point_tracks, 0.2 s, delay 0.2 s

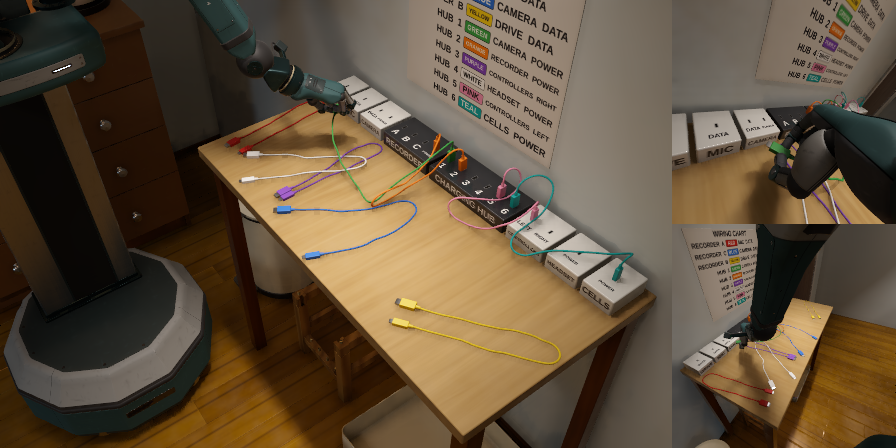R 5 -245 1470, 28 44 85, 93 8 -35, 2, tips 18 35 107, 18 57 108, 6 46 62. Base. Camera 897, -5 -73 -68
0: (321.0, 79.2, 1.368)
1: (332.7, 112.9, 1.474)
2: (341.8, 113.1, 1.466)
3: (0.018, 0.035, 0.107)
4: (0.018, 0.057, 0.108)
5: (0.006, 0.046, 0.062)
base: (0.000, 0.000, 0.000)

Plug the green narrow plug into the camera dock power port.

0: (310.0, 96.8, 1.401)
1: (325.7, 118.4, 1.513)
2: (333.3, 120.3, 1.505)
3: (0.019, 0.042, 0.103)
4: (0.020, 0.050, 0.104)
